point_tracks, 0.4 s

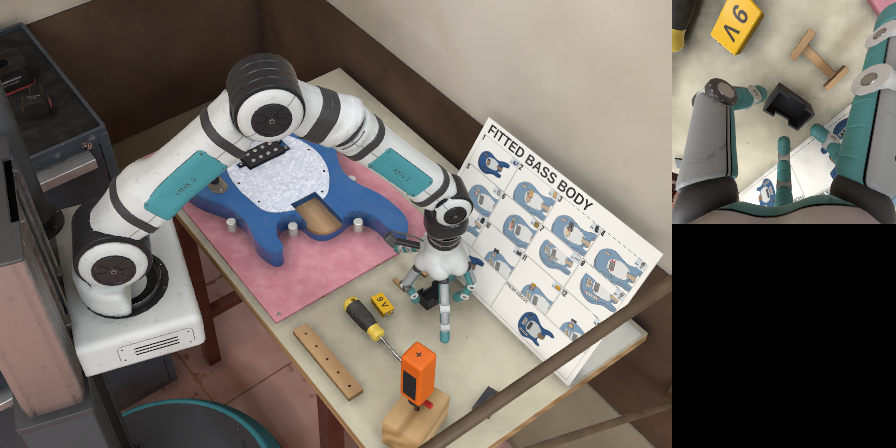R 195 127 1669, 2 67 74, 95 -25 21, 68, tips 0 -45 146, 113 -37 129, 26 37 146, -21 29 147, -113 -37 129. Base. Camera 1354, -2 -67 -74
0: (441.7, 249.0, 1.580)
1: (415.7, 295.9, 1.660)
2: (458.1, 283.6, 1.678)
3: (0.000, -0.045, 0.146)
4: (0.113, -0.037, 0.129)
5: (0.026, 0.037, 0.146)
6: (-0.021, 0.029, 0.147)
7: (-0.113, -0.037, 0.129)
base: (0.000, 0.000, 0.000)

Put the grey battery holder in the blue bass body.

0: (440.9, 252.2, 1.586)
1: (415.5, 298.7, 1.666)
2: (457.2, 286.5, 1.684)
3: (0.000, -0.041, 0.146)
4: (0.113, -0.036, 0.129)
5: (0.025, 0.035, 0.147)
6: (-0.022, 0.030, 0.147)
